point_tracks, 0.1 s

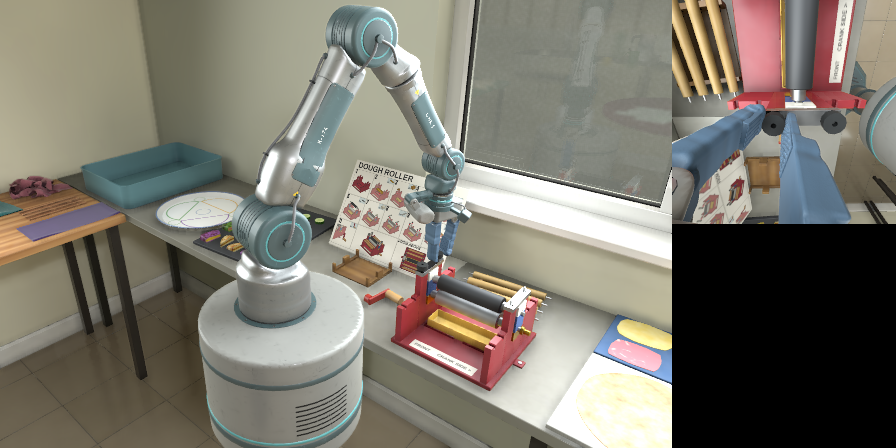R 249 78 1334, 0 90 43, -85 22 -48, 25. Base. Camera 838, 0 -90 -43
0: (437.2, 210.7, 1.283)
1: (439.8, 251.7, 1.345)
2: (426.5, 256.1, 1.324)
base: (0.000, 0.000, 0.000)

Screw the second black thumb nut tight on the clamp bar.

0: (436.1, 209.9, 1.287)
1: (438.5, 252.6, 1.341)
2: (425.1, 253.0, 1.339)
